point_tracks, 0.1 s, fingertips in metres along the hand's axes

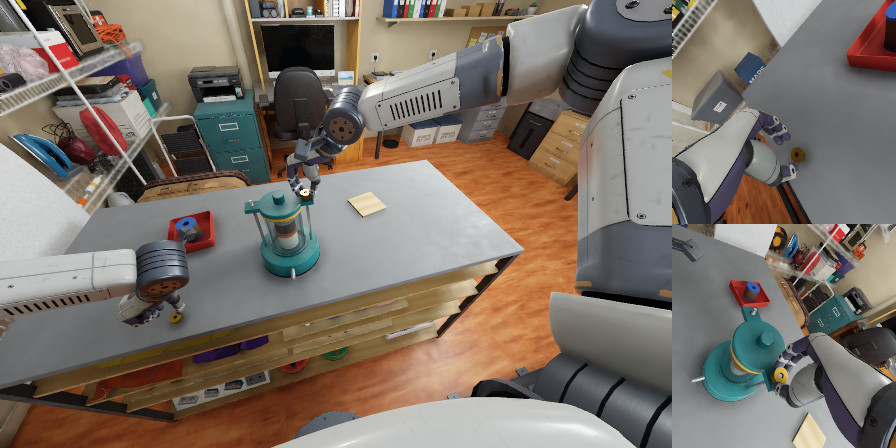R -76 -81 558, 0 71 71, -82 -41 40, 17, tips 13 30 124, 25 61 125, 7 61 125, -10 42 56, -22 41 52. L -393 201 523, 0 71 70, 100 -1 0, 37, tips 15 -21 125, 23 -73 125, 6 -73 125, -10 -40 66, -21 -39 60. Base. Camera 568, 0 -70 -71
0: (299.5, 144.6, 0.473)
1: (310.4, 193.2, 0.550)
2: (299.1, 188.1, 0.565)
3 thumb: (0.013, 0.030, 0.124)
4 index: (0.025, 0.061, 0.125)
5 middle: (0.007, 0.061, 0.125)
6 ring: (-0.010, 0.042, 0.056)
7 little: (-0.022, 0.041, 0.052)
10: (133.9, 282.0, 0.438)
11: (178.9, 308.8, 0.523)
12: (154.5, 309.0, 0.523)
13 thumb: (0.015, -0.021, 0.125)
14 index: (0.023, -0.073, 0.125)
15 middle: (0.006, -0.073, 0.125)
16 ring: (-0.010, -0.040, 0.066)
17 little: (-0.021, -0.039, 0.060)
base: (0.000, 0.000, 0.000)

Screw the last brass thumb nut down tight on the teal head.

0: (299.0, 145.5, 0.472)
1: (306.7, 193.7, 0.551)
2: (302.5, 189.2, 0.564)
3 thumb: (0.020, 0.056, 0.114)
4 index: (0.022, 0.046, 0.120)
5 middle: (0.006, 0.047, 0.119)
6 ring: (-0.010, 0.043, 0.055)
7 little: (-0.022, 0.041, 0.051)
10: (133.3, 282.1, 0.438)
11: (178.5, 308.9, 0.523)
12: (154.1, 309.0, 0.523)
13 thumb: (0.015, -0.020, 0.124)
16 ring: (-0.010, -0.040, 0.065)
17 little: (-0.022, -0.039, 0.059)
